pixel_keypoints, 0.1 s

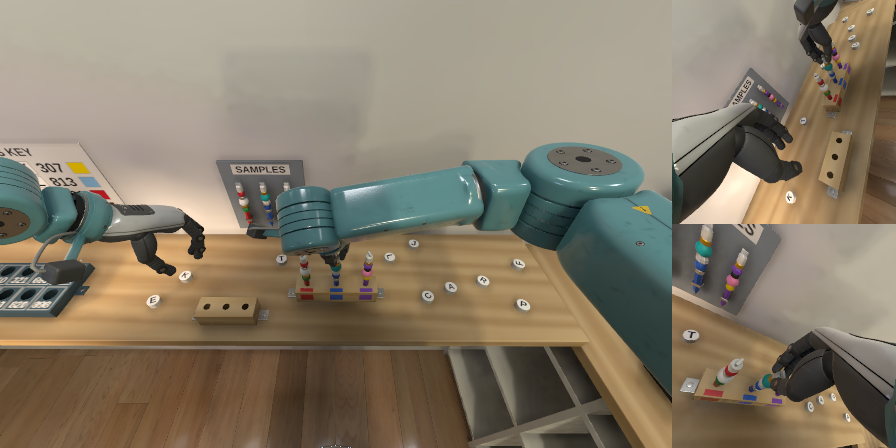R -1 64 510, 1 71 71, 43 -64 64, 5, tips 15 36 123, 24 56 125, 6 56 125. L -264 61 449, 0 71 71, -58 58 -58, 30, tips 15 -24 125, 24 -69 125, 6 -69 125. Base. Head 0 45. Camera 548, 0 -71 -71

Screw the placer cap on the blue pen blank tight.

R498480500497553503500543496t500505499i499497499m500497499 L311473500331568497360536503t500500500i500501500m500500500 B500500500
